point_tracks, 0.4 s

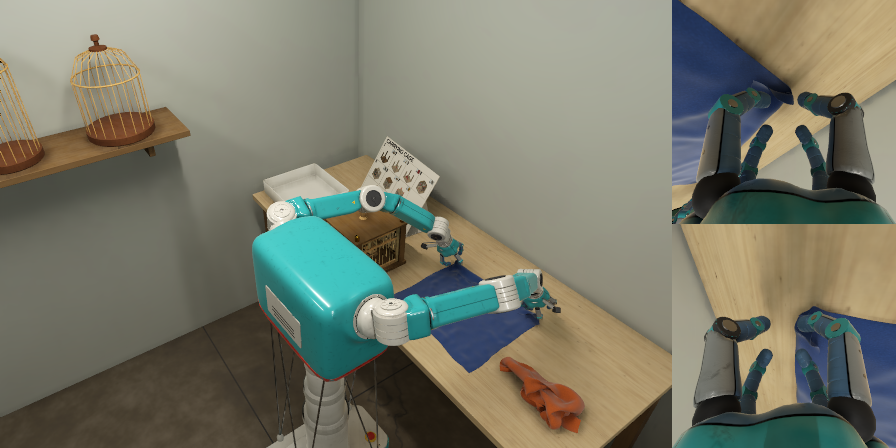R 706 288 1766, 44 53 73, -89 14 44, 42, tips 0 -28 123, 28 0 123, 0 28 123, -28 0 123. L 463 133 1999, 44 54 72, -51 -51 69, 42, tips 0 28 123, 27 0 123, 0 -28 123, -28 0 123. Base. Camera 1353, -2 -81 -59
0: (533.2, 291.3, 1.679)
1: (548.4, 305.6, 1.753)
2: (529.2, 306.8, 1.780)
3: (0.000, -0.028, 0.123)
4: (0.028, 0.000, 0.123)
5: (0.000, 0.028, 0.123)
6: (-0.028, 0.000, 0.123)
10: (444.5, 241.2, 1.912)
11: (447.8, 252.6, 2.020)
12: (458.6, 261.4, 1.977)
13: (0.000, 0.028, 0.123)
14: (0.027, 0.000, 0.123)
15: (0.000, -0.028, 0.123)
16: (-0.028, 0.000, 0.123)
base: (0.000, 0.000, 0.000)

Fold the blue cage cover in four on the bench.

0: (535.9, 281.5, 1.649)
1: (548.8, 299.0, 1.723)
2: (529.1, 299.7, 1.747)
3: (0.000, -0.028, 0.124)
6: (-0.028, 0.000, 0.124)
10: (446.5, 231.4, 1.885)
11: (449.0, 244.8, 1.992)
12: (457.4, 255.2, 1.947)
16: (-0.029, 0.000, 0.123)
